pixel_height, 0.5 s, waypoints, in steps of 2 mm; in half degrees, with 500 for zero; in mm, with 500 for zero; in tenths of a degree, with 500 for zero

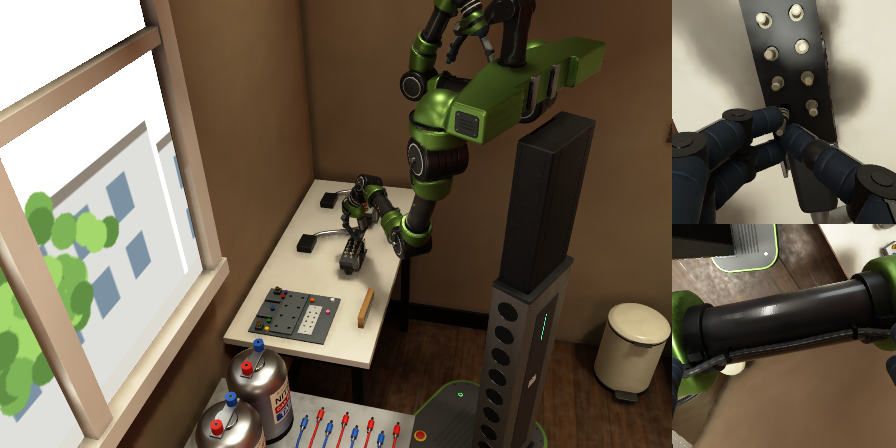R 373 635 1705, 0 100 0, -71 0 71, 126, tips 0 -75 146, 12 74 147, -12 74 147. L 6 1287 1743, 3 100 -9, -84 7 54, 0, tips 0 6 145, 12 -9 146, -12 -6 145. Base. Camera 2261, -3 58 82, 100 5 0

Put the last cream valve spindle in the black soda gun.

R470062813 L354236486500500500501t500498499i500504498m500500500 B500500500
